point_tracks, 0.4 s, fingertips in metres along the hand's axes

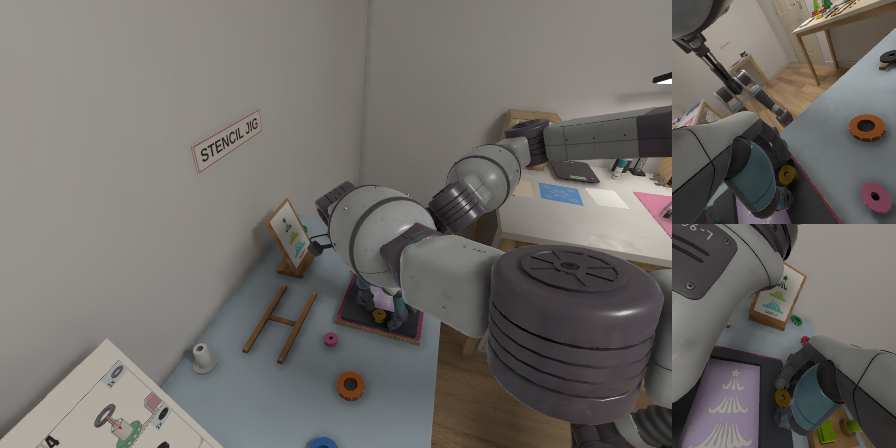R 143 111 859, 0 82 57, -72 -39 57, 22, tips 16 35 153, 35 79 154, 8 77 154. L 99 193 739, 0 82 57, -86 -29 42, 41, tips 12 -28 152, 35 -90 155, 9 -88 154. Base. Camera 625, 1 -82 -57
0: (395.9, 228.3, 0.791)
1: (398.0, 270.6, 0.847)
2: (384.5, 263.0, 0.871)
3 thumb: (0.016, 0.035, 0.153)
4 index: (0.035, 0.079, 0.154)
5 middle: (0.008, 0.077, 0.154)
10: (384.8, 270.5, 0.671)
11: (367.8, 305.4, 0.752)
12: (393.1, 316.6, 0.726)
13 thumb: (0.012, -0.028, 0.152)
14 index: (0.035, -0.090, 0.155)
15 middle: (0.009, -0.088, 0.154)
base: (0.000, 0.000, 0.000)

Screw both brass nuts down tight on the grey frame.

0: (399.6, 215.9, 0.782)
1: (405.6, 261.2, 0.832)
2: (384.1, 250.2, 0.867)
3 thumb: (0.020, 0.023, 0.152)
4 index: (0.033, 0.092, 0.154)
5 middle: (0.008, 0.090, 0.155)
10: (385.2, 258.6, 0.646)
11: (364.8, 296.3, 0.727)
12: (396.6, 307.4, 0.701)
13 thumb: (0.022, -0.022, 0.153)
14 index: (0.034, -0.093, 0.155)
15 middle: (0.010, -0.094, 0.154)
